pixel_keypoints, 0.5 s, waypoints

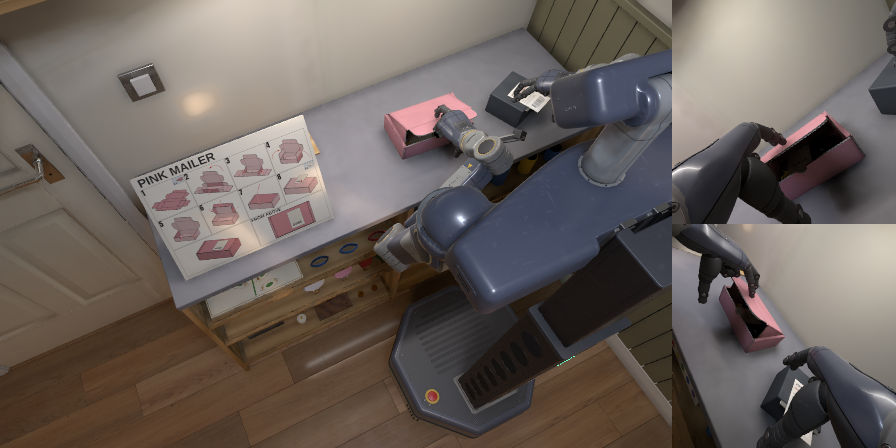R 538 -314 1268, -7 40 91, -82 -54 18, 96, tips 15 -12 123, 24 105 125, 6 106 126, -10 40 66, -21 39 60. L 303 -242 1265, -11 10 99, 35 93 -6, 96, tips 15 12 123, 23 -97 126, 6 -106 125, -10 -40 66, -22 -39 60. Base. Camera 1961, -4 -47 -88

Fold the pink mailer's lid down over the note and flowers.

R719280500t500501501i499501500m500500500r500500500l500500500 L622342525620405506601354530t500500500i500501500m500500500l500500500 B500500500
